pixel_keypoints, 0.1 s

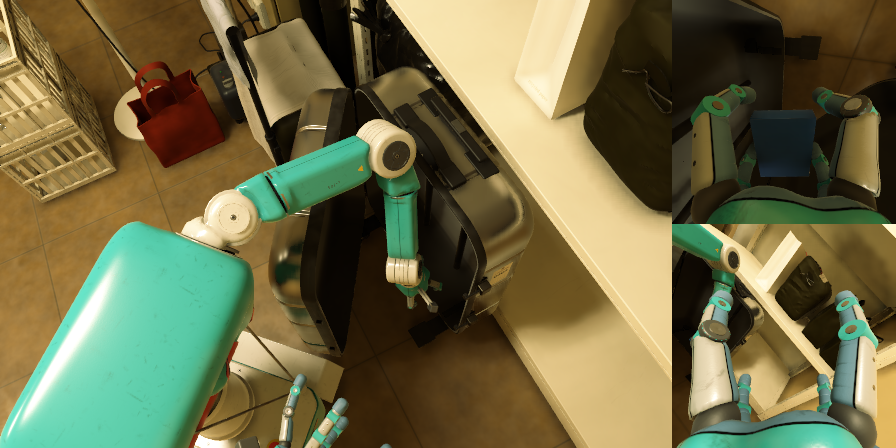R 7 259 751, 62 -70 35, 78 55 -30, 126, tips 0 -73 123, 72 0 123, 0 72 123, -72 0 123. L 205 153 1408, 27 27 93, -20 96 -22, 85, tips 0 47 123, 47 0 123, 0 -51 123, -51 0 123. Camera 1724, -11 -44 -89

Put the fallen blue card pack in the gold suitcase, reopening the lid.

R446881499463734499547839499 L573579521576617520584567516t500500500i500500500m500541490r541500490
